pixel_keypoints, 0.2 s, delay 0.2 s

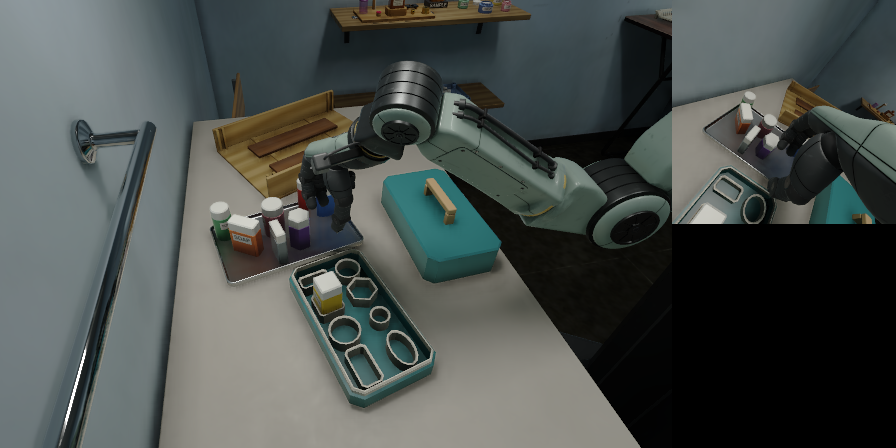R -14 -23 658, -6 76 65, -49 -59 64, 48, tips 19 23 148, 31 89 150, 8 89 150, -13 48 79. Base. Camera 553, 0 -74 -67

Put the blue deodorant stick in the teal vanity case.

R499335624500442611482416598t500500500i500500500m500500500r500500500 B500500500
